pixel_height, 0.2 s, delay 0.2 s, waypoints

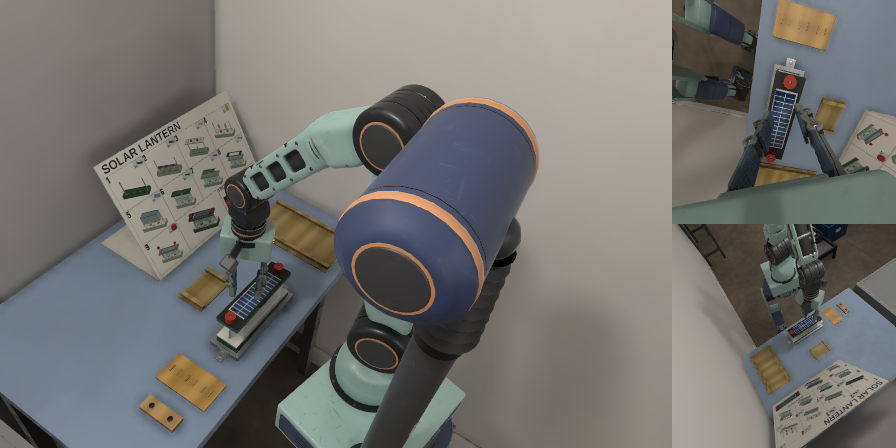R -60 867 662, 0 100 0, -100 0 4, 39. Base. Camera 1025, 11 70 71, 99 -15 0

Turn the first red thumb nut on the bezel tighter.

R253278158501403499500 B500500500
